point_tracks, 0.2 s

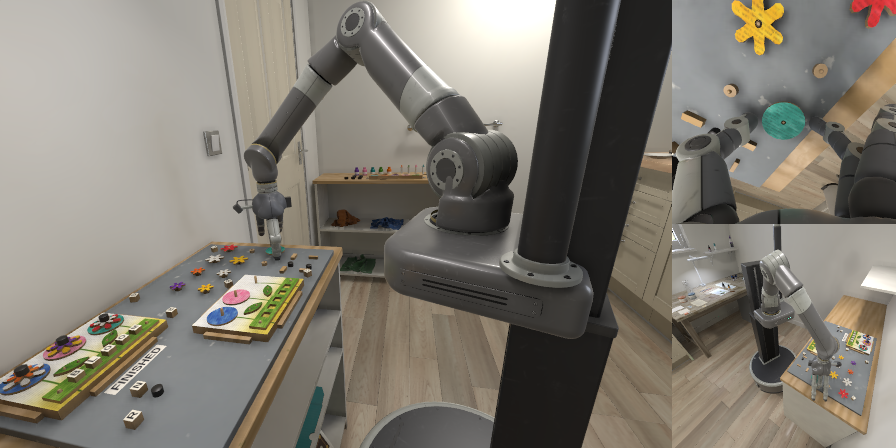R -190 70 951, 5 95 32, -30 -29 91, 71, tips 0 -48 176, 30 122 159, 0 46 178, -30 125 157. Base. Camera 401, -5 -95 -32
0: (269.0, 208.5, 0.913)
1: (275.5, 251.1, 0.910)
2: (272.2, 240.6, 0.992)
3: (0.000, -0.048, 0.176)
4: (0.030, 0.122, 0.159)
5: (0.000, 0.046, 0.178)
6: (-0.030, 0.125, 0.157)
base: (0.000, 0.000, 0.000)

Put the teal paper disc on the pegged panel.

0: (269.1, 208.7, 0.913)
1: (275.3, 250.6, 0.915)
2: (272.4, 241.5, 0.987)
3: (0.000, -0.044, 0.176)
4: (0.030, 0.124, 0.157)
5: (0.000, 0.041, 0.178)
6: (-0.030, 0.124, 0.157)
